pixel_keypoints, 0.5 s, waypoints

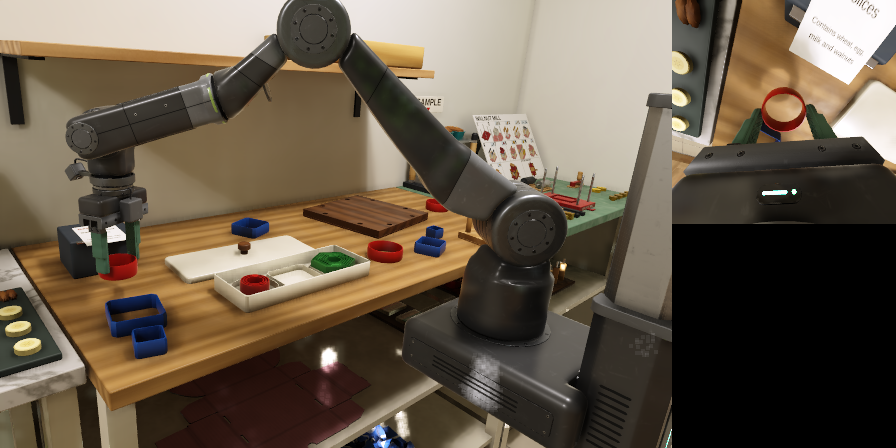R -380 61 869, -6 95 30, 32 -26 91, 63. Base. Camera 1270, 6 -95 -30

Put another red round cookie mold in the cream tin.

R392430519381538522403519515 B500500500
